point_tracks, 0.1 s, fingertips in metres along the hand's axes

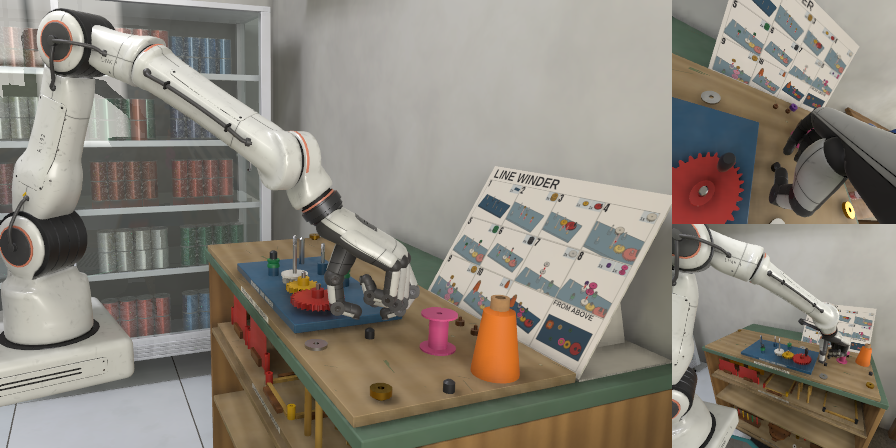R 56 156 968, -3 98 20, 100 3 -1, 14, tips 24 42 155, 25 91 156, 9 62 105, -14 57 93, -31 55 85. Base. Camera 389, 2 -98 -20
0: (372.4, 247.3, 0.944)
1: (359.2, 319.2, 0.968)
2: (380.0, 319.8, 0.968)
3 thumb: (0.024, 0.042, 0.155)
4 index: (0.025, 0.091, 0.156)
5 middle: (0.009, 0.062, 0.105)
6 ring: (-0.014, 0.057, 0.093)
7 little: (-0.031, 0.055, 0.085)
base: (0.000, 0.000, 0.000)

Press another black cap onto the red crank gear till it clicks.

0: (372.3, 247.6, 0.944)
1: (359.0, 319.6, 0.968)
2: (379.9, 320.2, 0.968)
4 index: (0.024, 0.091, 0.156)
5 middle: (0.009, 0.062, 0.106)
6 ring: (-0.014, 0.057, 0.094)
7 little: (-0.030, 0.056, 0.084)
